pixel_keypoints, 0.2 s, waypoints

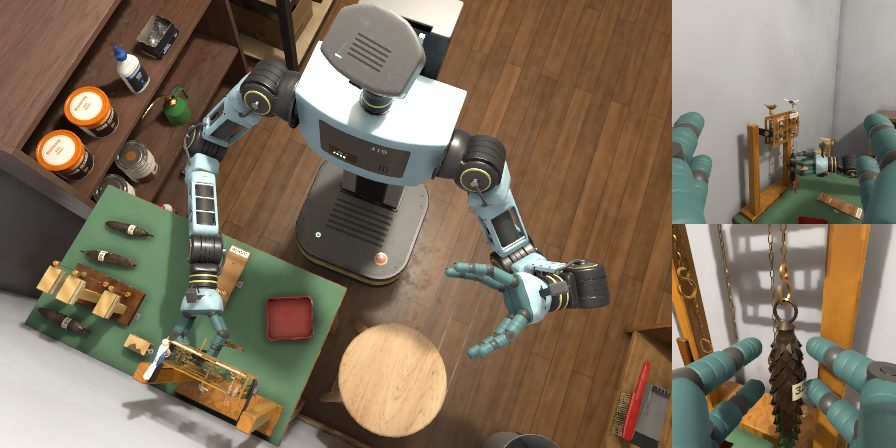R -283 271 1043, 2 97 -25, -100 3 1, 31, tips 18 -23 131, 19 24 131, -19 24 131, -19 -23 131. L 211 136 795, -96 14 -23, -21 -94 28, 112, tips 19 66 131, 19 -66 131, -19 -66 131, -19 66 131. Base. Camera 1237, 0 -28 -96

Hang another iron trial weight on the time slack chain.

R367606500377691500351692500t500500500i500500500m500501500r500500500 L696606500 B500500500
